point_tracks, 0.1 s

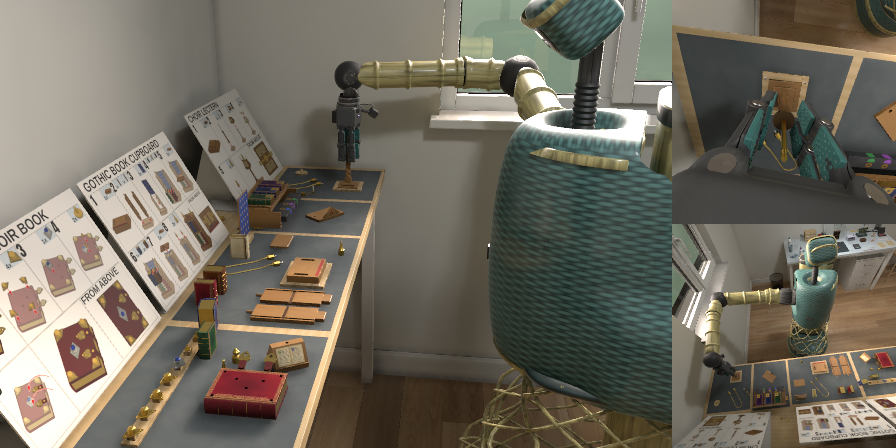R 39 -210 2062, 0 93 36, -33 34 -88, 30. Base. Camera 658, -1 -93 -36
0: (348.1, 113.2, 2.019)
1: (350.4, 150.8, 2.084)
2: (345.3, 155.0, 2.040)
base: (0.000, 0.000, 0.000)

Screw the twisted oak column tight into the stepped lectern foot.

0: (348.2, 113.2, 2.019)
1: (350.2, 151.6, 2.075)
2: (345.5, 154.0, 2.049)
